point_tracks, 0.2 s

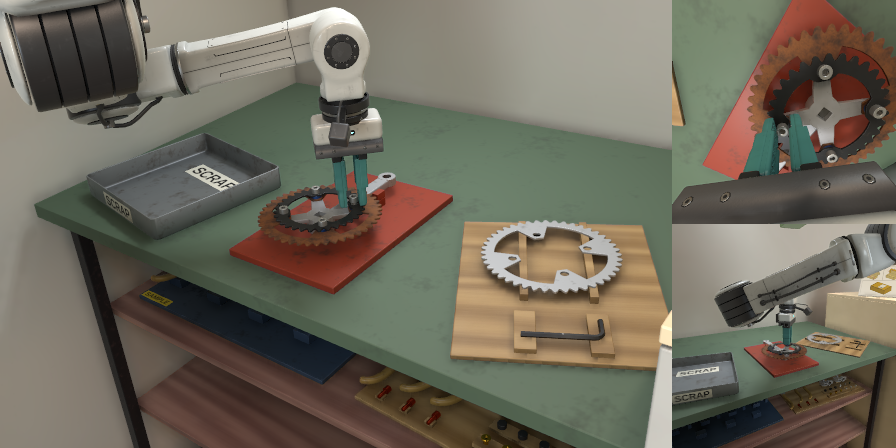R 24 -42 1109, 9 87 48, -99 12 -4, 17. Base. Camera 575, -9 -87 -48
0: (344.5, 117.2, 1.051)
1: (363.8, 192.9, 1.110)
2: (338.5, 196.0, 1.108)
base: (0.000, 0.000, 0.000)

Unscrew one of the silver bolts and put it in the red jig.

0: (346.4, 117.0, 1.052)
1: (365.4, 192.7, 1.110)
2: (340.0, 195.7, 1.108)
